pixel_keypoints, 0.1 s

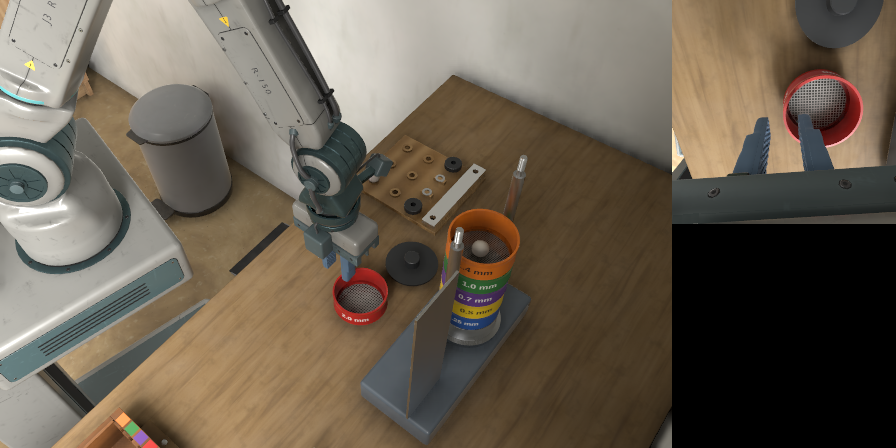R 4 59 909, 5 61 79, 76 49 -43, 25. Base. Camera 822, -5 -61 -79

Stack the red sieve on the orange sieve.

R498499519491561517515585517 B500500500
